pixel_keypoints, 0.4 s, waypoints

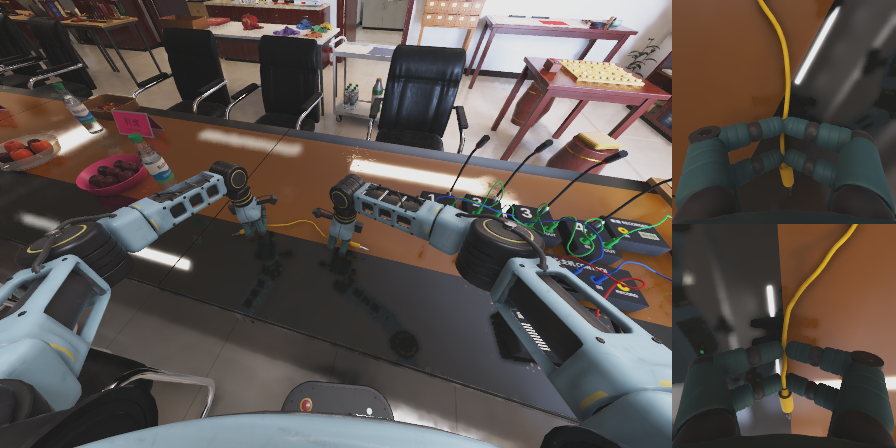R 14 63 696, -7 62 78, 33 -73 60, 0, tips 19 -8 109, 19 9 109, -19 8 109, -19 -8 108. L -246 16 733, 10 61 78, 19 76 -62, 0, tips 19 5 109, 19 -7 109, -19 -8 110, -19 8 110. Base. Head 4 50. Camera 599, 0 -64 -77

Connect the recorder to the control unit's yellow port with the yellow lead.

R523470437503503452506497452t500506496i500490493m500490493r500509493 L396466429431496434431489434t500492494i500512490m500513490r500487490 B500500500 E501500
